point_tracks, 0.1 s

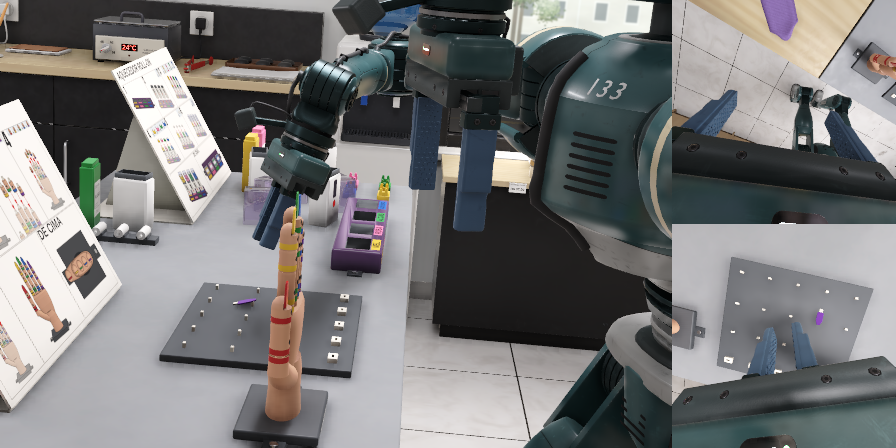R -91 15 1365, -39 91 12, -36 -27 89, 21. L 82 -24 787, -7 96 27, -19 -27 94, 110. Base. Camera 512, 7 -96 -27
0: (300.9, 150.6, 1.351)
1: (270.0, 239.3, 1.347)
2: (260.5, 230.4, 1.383)
10: (459.2, 30.9, 0.755)
11: (420.2, 172.0, 0.848)
12: (470.9, 214.6, 0.725)
base: (0.000, 0.000, 0.000)

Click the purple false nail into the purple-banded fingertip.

0: (304.6, 177.7, 1.387)
1: (261.3, 258.0, 1.391)
2: (260.4, 248.8, 1.430)
10: (459.1, 30.9, 0.755)
11: (420.1, 172.1, 0.848)
12: (470.8, 214.5, 0.725)
